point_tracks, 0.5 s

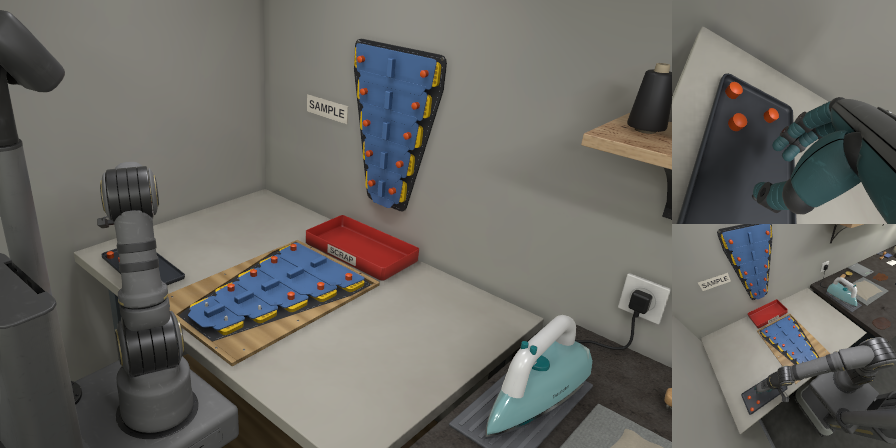R -488 63 1526, -4 90 44, -27 -43 86, 33, tips 12 17 104, 18 62 105, 4 62 106. Base. Camera 809, 4 -90 -44
0: (132.2, 204.0, 1.473)
1: (137.1, 253.4, 1.503)
2: (137.2, 243.4, 1.548)
3: (0.012, 0.017, 0.104)
4: (0.018, 0.062, 0.105)
5: (0.004, 0.062, 0.106)
base: (0.000, 0.000, 0.000)

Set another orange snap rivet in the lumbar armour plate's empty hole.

0: (114.5, 205.8, 1.505)
1: (119.6, 254.1, 1.536)
2: (120.2, 244.1, 1.581)
